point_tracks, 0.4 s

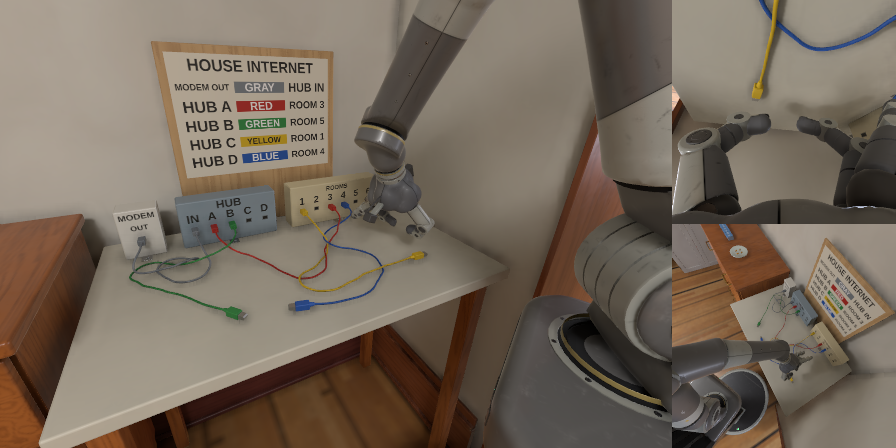R 161 8 762, 28 62 73, -71 -38 59, 31, tips 0 -28 158, 30 125 157, 0 26 160, -30 125 157. Base. Camera 1223, 1 -91 -42
0: (393.9, 192.7, 0.674)
1: (409.7, 230.5, 0.746)
2: (392.2, 222.5, 0.777)
3: (0.000, -0.028, 0.158)
4: (0.030, 0.125, 0.157)
5: (0.000, 0.026, 0.160)
6: (-0.030, 0.125, 0.157)
base: (0.000, 0.000, 0.000)

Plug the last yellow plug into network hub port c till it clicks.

0: (406.3, 206.2, 0.678)
1: (424.8, 245.2, 0.738)
2: (409.9, 235.1, 0.775)
4: (0.030, 0.124, 0.158)
6: (-0.030, 0.124, 0.157)
